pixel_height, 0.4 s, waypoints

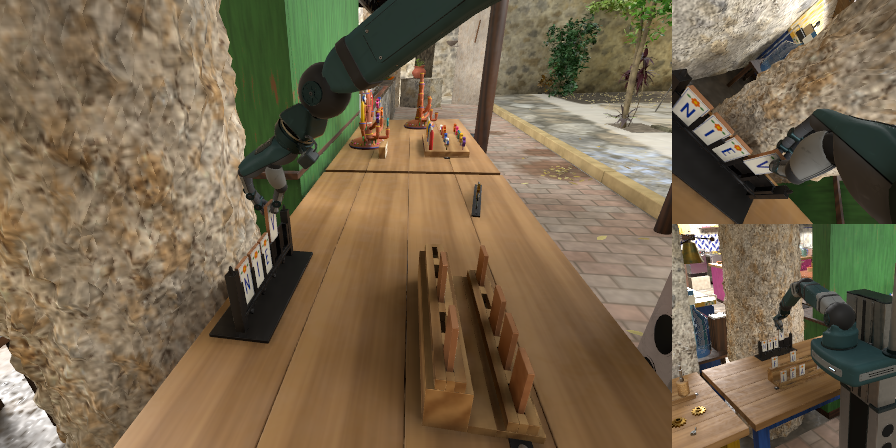R -133 235 585, -1 97 25, -98 -6 19, 2, tips 16 37 124, 22 53 125, 4 54 125. Base. Camera 387, -2 43 90, 100 4 0

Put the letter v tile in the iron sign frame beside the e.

R268210142500500500498t502515495i498490496m500496498 B500500500
